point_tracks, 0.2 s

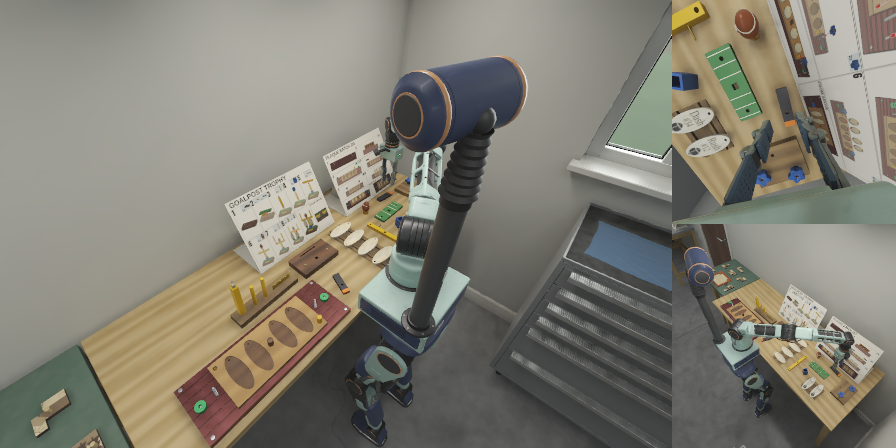R 254 -218 1535, 1 76 65, -67 -48 57, 42. Base. Camera 942, 0 -76 -65
0: (389.5, 156.5, 1.456)
1: (391.8, 181.0, 1.517)
2: (382.2, 176.0, 1.552)
base: (0.000, 0.000, 0.000)

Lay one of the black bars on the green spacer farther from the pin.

0: (388.3, 158.7, 1.465)
1: (390.4, 183.0, 1.526)
2: (380.9, 177.8, 1.561)
